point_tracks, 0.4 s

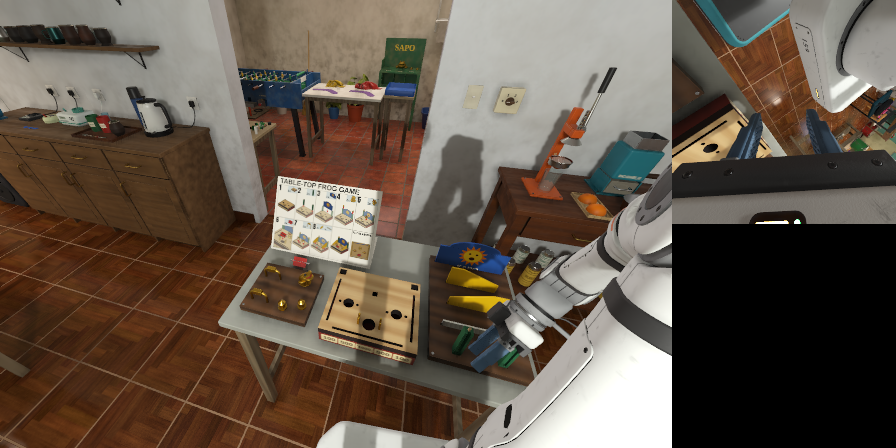R 289 269 537, -57 76 32, -39 9 -92, 50. Base. Camera 760, 0 -77 -63
0: (523.4, 316.7, 0.499)
1: (475.0, 345.9, 0.569)
2: (478.6, 364.8, 0.505)
base: (0.000, 0.000, 0.000)

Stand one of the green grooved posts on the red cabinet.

0: (507.4, 305.6, 0.509)
1: (477.9, 344.0, 0.575)
2: (480.4, 363.9, 0.512)
